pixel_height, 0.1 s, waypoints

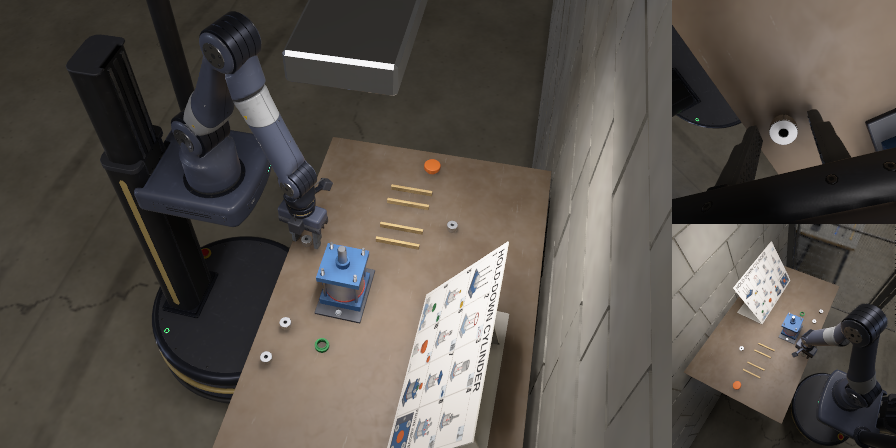R -141 1322 996, 0 100 0, 90 -1 -44, 50. Base. Camera 1345, -4 78 62, 100 5 0

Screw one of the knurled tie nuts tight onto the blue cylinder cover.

R306238023500500500463 B500500500
